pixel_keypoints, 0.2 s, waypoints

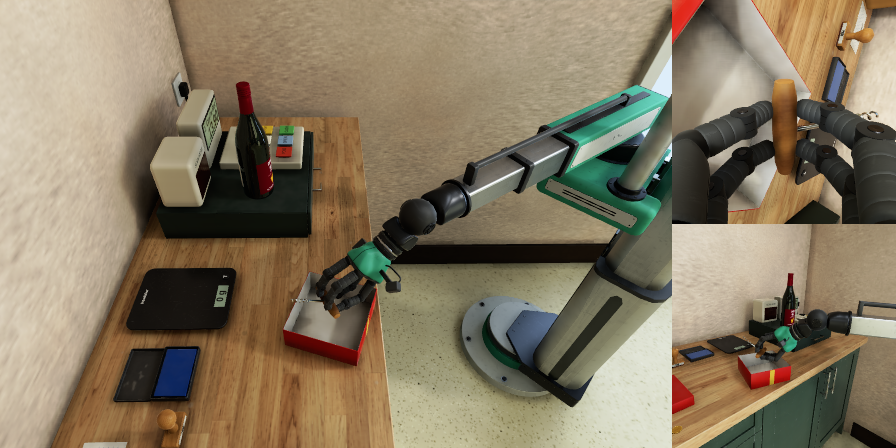R -12 157 856, -70 69 17, -54 -36 -76, 15, tips 18 -14 145, 18 16 146, -18 16 146, -18 -15 145. Camera 811, 1 -71 -70

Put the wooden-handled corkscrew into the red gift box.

R533557503497618504491615517t500508496i500487496m500487495r500514495
